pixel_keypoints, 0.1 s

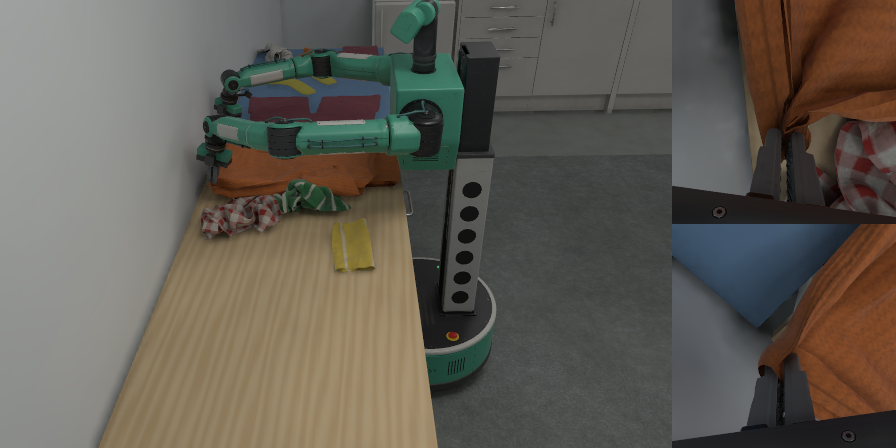R -447 -382 2395, -20 81 55, 78 47 -41, 3. L -430 -156 2060, -19 80 56, 96 28 -8, 6. Base. Camera 1896, -3 -82 -57

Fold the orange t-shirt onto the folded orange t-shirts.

R393326505388365504390367506 L379395508381441508371437507 B500500500
